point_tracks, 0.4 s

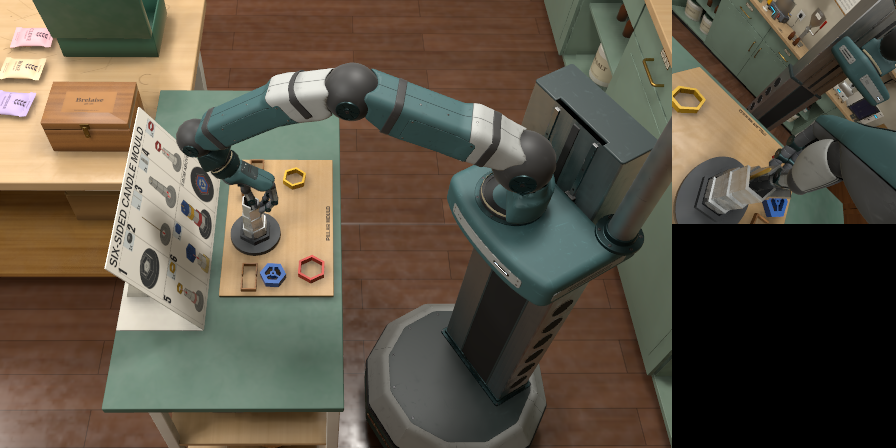R -172 -42 1564, -4 65 76, 100 6 1, 0, tips 15 40 125, 24 54 126, 6 55 125. Base. Camera 1418, 2 -57 -82
0: (255.0, 165.9, 1.472)
1: (252.9, 204.0, 1.564)
2: (262.0, 204.5, 1.564)
3: (0.015, 0.040, 0.125)
4: (0.024, 0.054, 0.126)
5: (0.006, 0.055, 0.125)
base: (0.000, 0.000, 0.000)

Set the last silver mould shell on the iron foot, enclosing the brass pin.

0: (256.9, 167.4, 1.484)
1: (254.7, 205.1, 1.575)
2: (263.8, 205.6, 1.575)
3: (0.015, 0.046, 0.123)
4: (0.023, 0.051, 0.125)
5: (0.006, 0.052, 0.124)
